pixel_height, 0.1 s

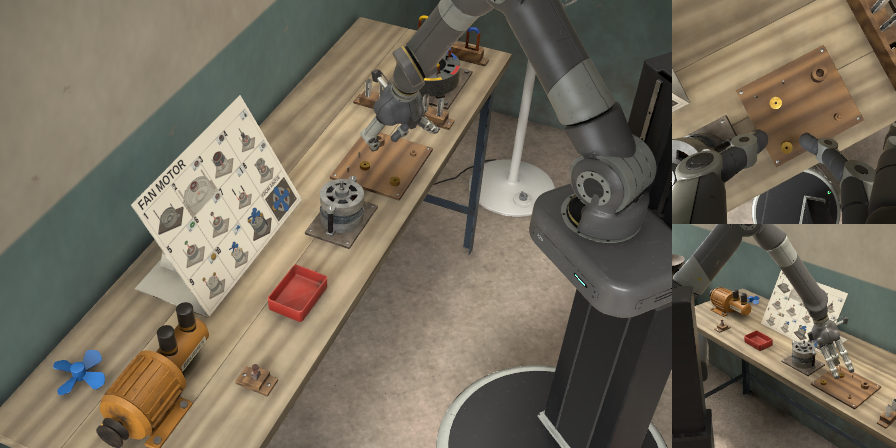R 113 1309 1711, -18 95 27, 84 1 55, 38, tips 0 -32 176, 30 123 158, 0 29 178, -30 123 159. Base. Camera 1442, 0 68 73, 100 1 0

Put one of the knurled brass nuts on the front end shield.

R390149107486502489501t500501500i500502498m500501499r500502498 B500500500
